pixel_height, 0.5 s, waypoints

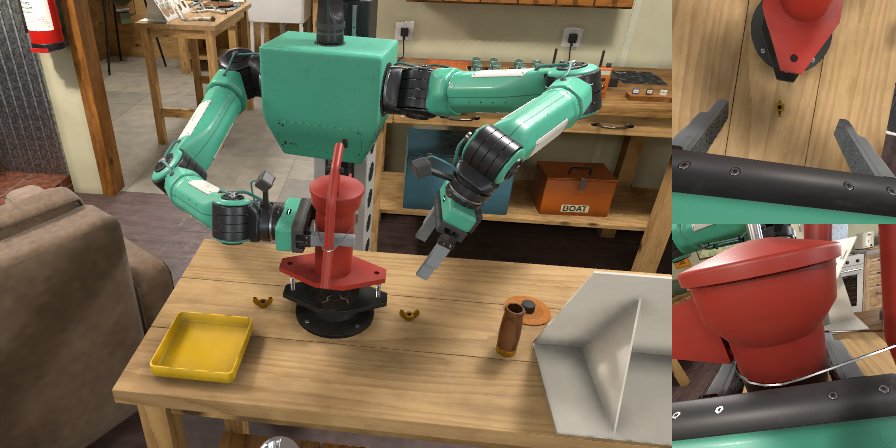R 31 490 817, 99 1 -11, -11 1 -99, 68. L 161 524 798, -42 91 5, 12 0 99, 110. Base. Camera 677, 1 51 86, 100 -1 0

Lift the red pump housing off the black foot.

R304194211499500500490 L420250152500500500494 B500500500
